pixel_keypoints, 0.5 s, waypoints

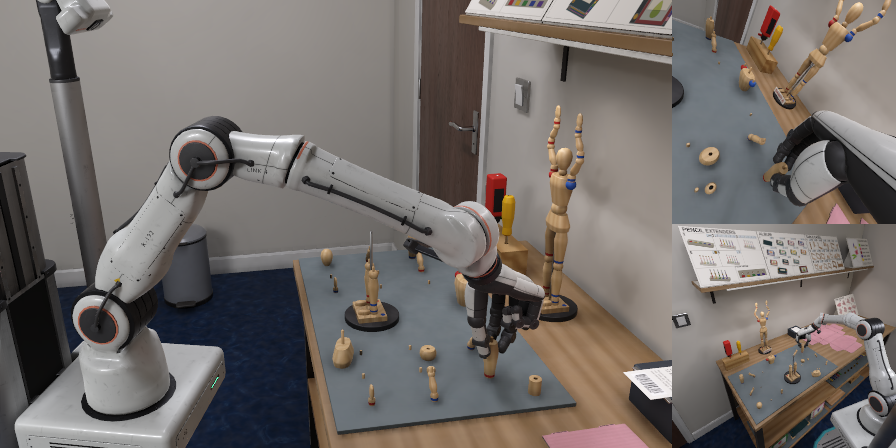R 282 216 1150, 3 94 35, 72 -26 64, 15, tips 22 47 176, 34 83 177, 8 83 178, -14 57 87, -30 57 78. Camera 697, -3 -94 -35

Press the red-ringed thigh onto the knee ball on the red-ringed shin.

R658568492651661496656656488t501513496i499494498m500492496r499502493l499502494
